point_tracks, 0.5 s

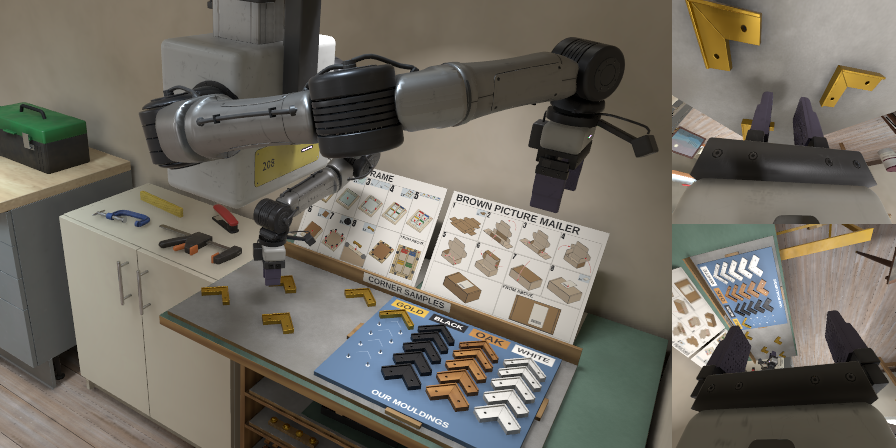R 315 -49 881, -7 90 43, -53 33 -78, 94. L -166 136 1576, -7 90 43, 22 43 -87, 28. Base. Camera 902, 7 -90 -43
0: (574.0, 107.3, 0.829)
1: (563.7, 178.3, 0.925)
2: (543.7, 201.2, 0.836)
10: (271.8, 234.1, 1.524)
11: (271.9, 280.5, 1.555)
12: (269.5, 271.0, 1.597)
base: (0.000, 0.000, 0.000)

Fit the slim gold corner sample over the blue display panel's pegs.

0: (573.9, 107.5, 0.829)
1: (563.7, 178.5, 0.925)
2: (543.7, 201.4, 0.836)
10: (224.1, 231.4, 1.544)
11: (225.1, 277.2, 1.575)
12: (223.9, 267.9, 1.617)
